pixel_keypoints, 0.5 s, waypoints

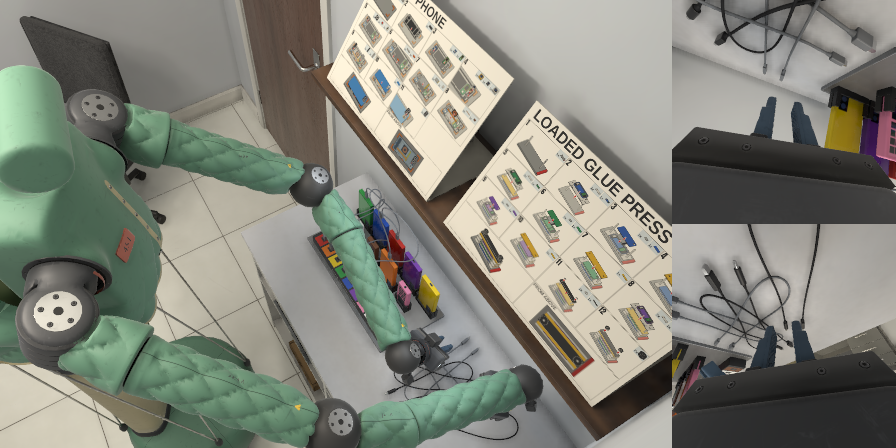R 355 471 1504, -40 47 79, -6 84 -54, 23. L 299 332 1589, 64 1 77, -61 -61 51, 23. Base. Camera 1625, -3 -54 -84

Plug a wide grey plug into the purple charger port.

R662750500633754500634779500 L603684538617667537627684539 B500500500
